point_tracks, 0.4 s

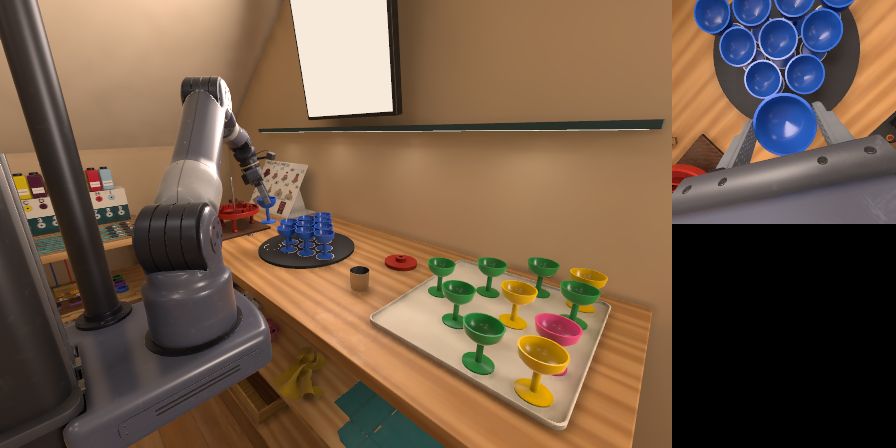R -253 -92 1108, 36 87 34, 20 28 -94, 70. Base. Camera 445, -2 -95 -30
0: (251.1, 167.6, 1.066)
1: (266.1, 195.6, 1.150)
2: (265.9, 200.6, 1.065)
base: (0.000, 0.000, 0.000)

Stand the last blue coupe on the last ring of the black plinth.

0: (252.4, 188.2, 1.092)
1: (266.9, 214.2, 1.173)
2: (266.8, 220.3, 1.094)
